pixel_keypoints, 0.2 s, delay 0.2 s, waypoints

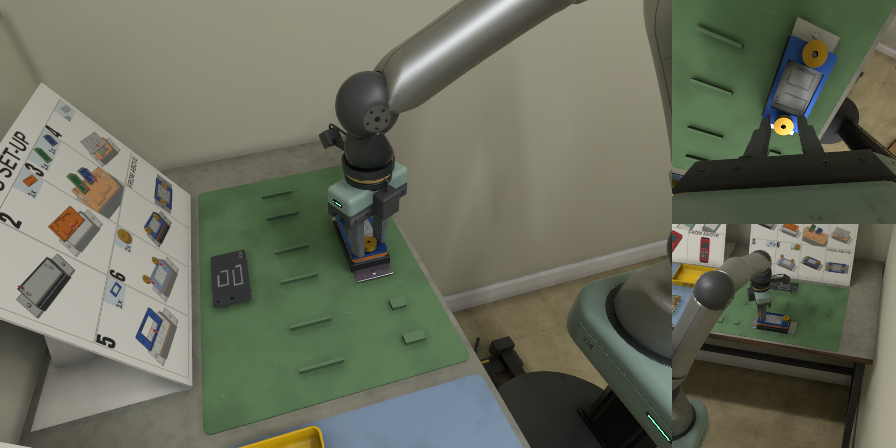R 50 26 636, 6 74 66, 75 -47 46, 35. Camera 498, -6 -74 -67

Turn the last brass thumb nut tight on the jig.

R531429499520524522542524478
